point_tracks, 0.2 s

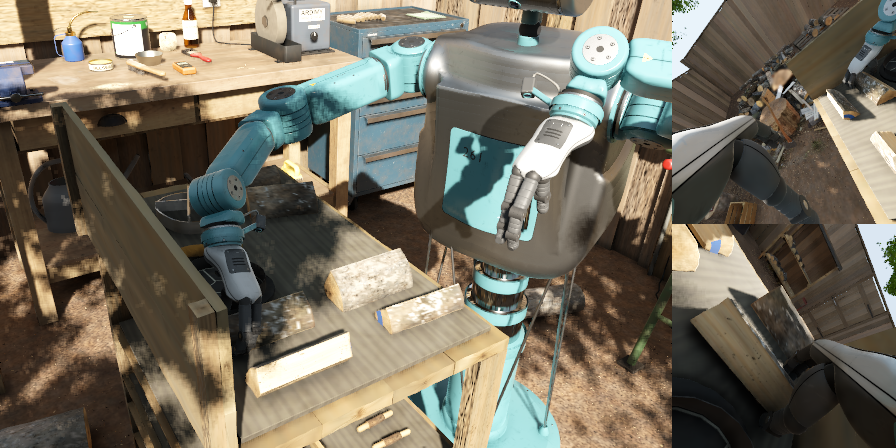R -160 172 922, -22 93 31, 54 38 -75, 55, tips 15 10 124, 21 81 125, 4 80 125. L 251 -5 790, -2 88 48, 64 -35 69, 96, tips 15 12 123, 21 -106 124, 4 -106 125. Base. Camera 620, 2 -88 -48
0: (245.6, 263.8, 0.885)
1: (222.4, 321.5, 0.950)
2: (242.3, 346.8, 0.894)
3: (0.015, 0.010, 0.124)
4: (0.021, 0.081, 0.125)
5: (0.004, 0.080, 0.125)
10: (541.6, 133.4, 0.732)
11: (541.8, 204.7, 0.829)
12: (505.2, 235.4, 0.750)
13: (0.015, 0.012, 0.123)
14: (0.021, -0.106, 0.124)
15: (0.004, -0.106, 0.125)
base: (0.000, 0.000, 0.000)

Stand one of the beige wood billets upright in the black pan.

0: (245.7, 264.2, 0.885)
1: (224.5, 324.5, 0.944)
2: (240.3, 344.5, 0.899)
3: (0.016, 0.025, 0.123)
4: (0.020, 0.072, 0.124)
5: (0.004, 0.074, 0.124)
10: (541.7, 133.5, 0.732)
11: (541.8, 204.8, 0.829)
12: (505.2, 235.6, 0.750)
